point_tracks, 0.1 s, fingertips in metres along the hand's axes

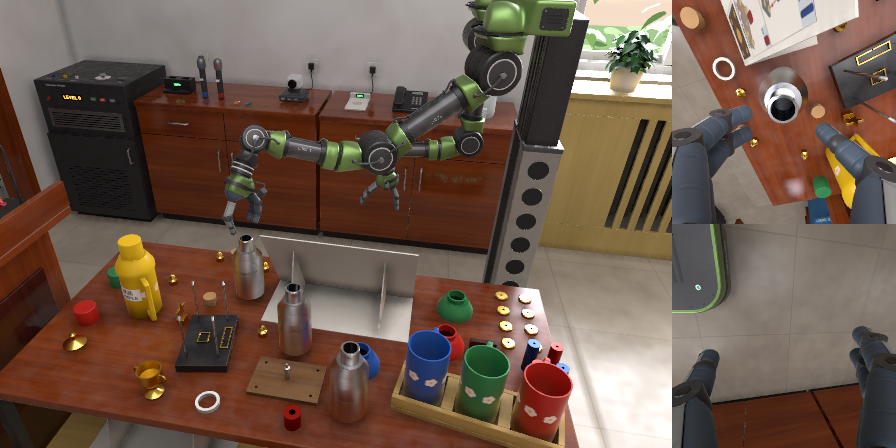R 179 -84 2060, -23 83 52, -97 -22 -8, 126, tips 0 -75 146, 12 74 147, -12 74 147. L -260 -2 1402, -1 85 52, -54 43 -72, 62, tips 0 40 146, 12 -39 147, -12 -39 147. Base. Camera 1746, 1 -85 -52
0: (386.6, 177.1, 1.998)
1: (395.5, 206.4, 2.066)
2: (361.3, 198.7, 2.054)
3 thumb: (0.000, -0.075, 0.146)
4 index: (0.012, 0.074, 0.147)
5 middle: (-0.012, 0.074, 0.147)
10: (238.3, 183.8, 1.339)
11: (232.2, 228.6, 1.372)
12: (251.8, 215.9, 1.431)
13 thumb: (0.000, 0.040, 0.146)
14 index: (0.012, -0.039, 0.147)
15 middle: (-0.012, -0.039, 0.147)
base: (0.000, 0.000, 0.000)

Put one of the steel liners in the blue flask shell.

0: (386.7, 177.1, 1.998)
1: (395.5, 206.4, 2.066)
2: (361.3, 198.6, 2.054)
10: (238.9, 188.2, 1.346)
11: (232.4, 232.6, 1.379)
12: (252.1, 219.9, 1.438)
13 thumb: (0.000, 0.040, 0.145)
